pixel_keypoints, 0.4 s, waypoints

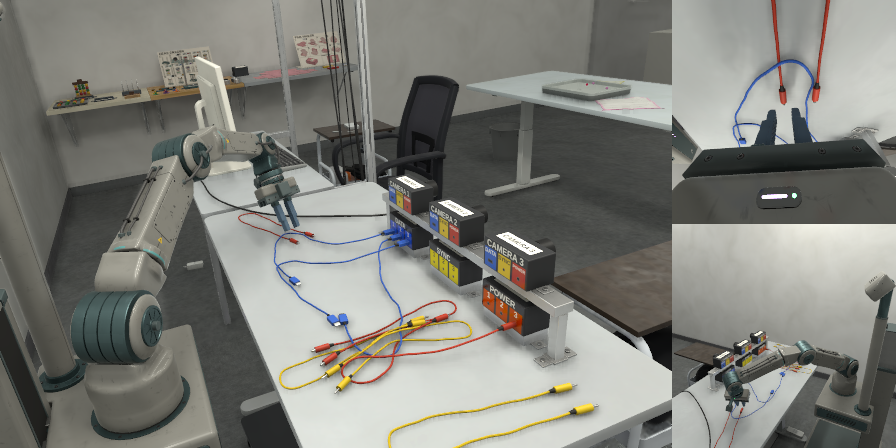R -123 2 1417, 38 92 4, 74 -33 59, 21. Base. Camera 609, -9 -91 -40

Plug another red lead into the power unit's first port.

R439459509450523510462516509 B500500500
